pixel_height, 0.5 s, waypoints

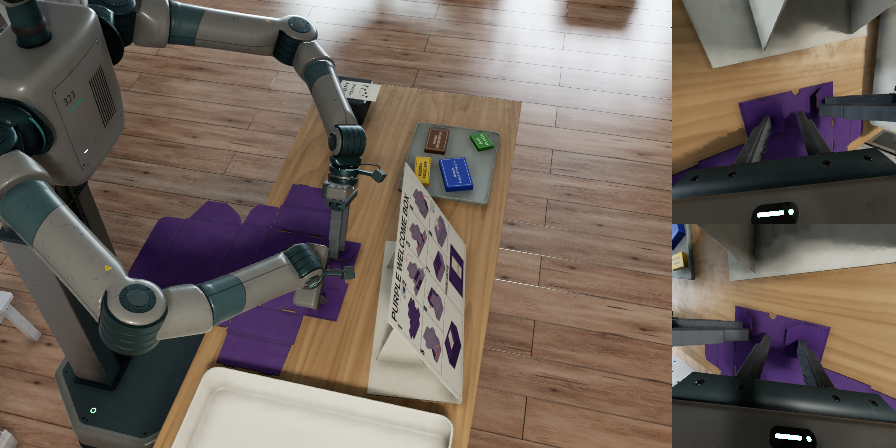R -83 1307 1020, 13 87 48, -22 50 -84, 51. L -54 1307 1130, -13 87 -48, -22 -50 -84, 50. Base. Camera 1345, -3 73 68, 100 4 0

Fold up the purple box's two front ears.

R323286030500500500499 L335252029500500500499 B500500500
